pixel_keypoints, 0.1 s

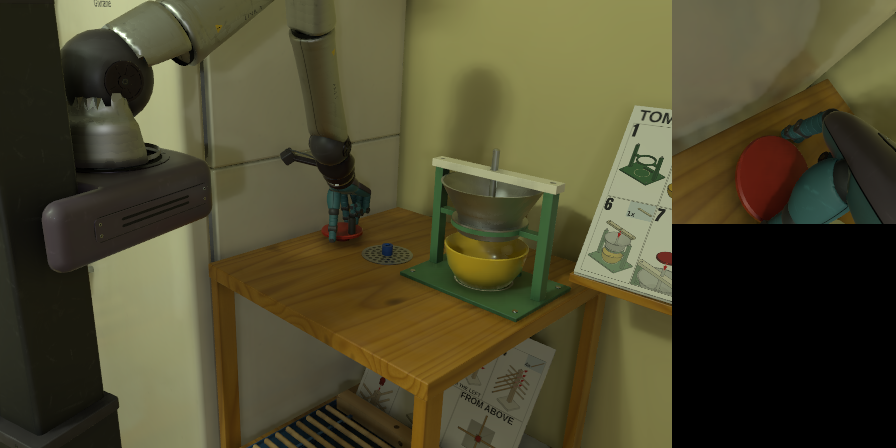R 14 8 1348, -1 94 34, 36 -31 88, 96, tips 15 -12 123, 24 102 126, 6 106 125, -10 40 66, -21 39 59. Base. Camera 483, 1 -94 -33

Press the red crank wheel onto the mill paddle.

R506424500497517503514493497t500510501i500498500m500495500r500500500l500500500 B500500500
